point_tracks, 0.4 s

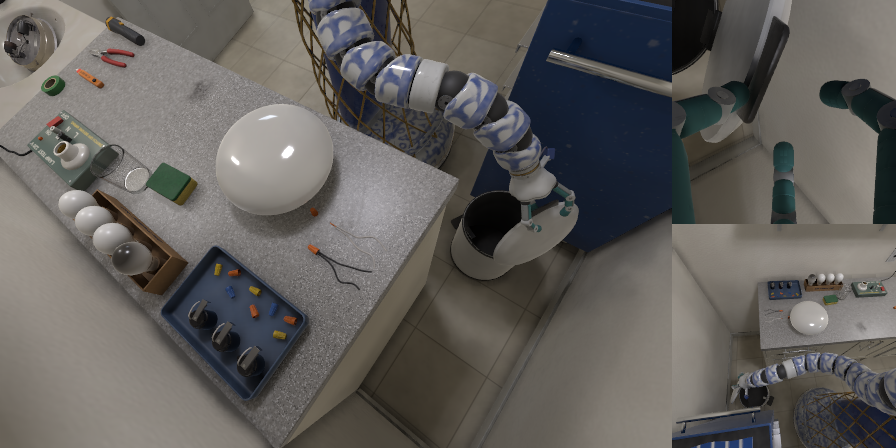R 503 -22 768, 59 64 49, 13 52 -84, 58, tips 0 -37 146, 32 19 147, -32 18 147. Camera 1414, -21 -36 -91
0: (528.6, 179.0, 0.709)
1: (532.7, 206.2, 0.801)
2: (554.9, 222.5, 0.735)
3: (0.000, -0.037, 0.146)
4: (0.032, 0.019, 0.147)
5: (-0.032, 0.018, 0.147)

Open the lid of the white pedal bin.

0: (546.2, 192.6, 0.678)
1: (546.6, 219.6, 0.772)
2: (569.9, 238.7, 0.707)
3: (0.000, -0.036, 0.146)
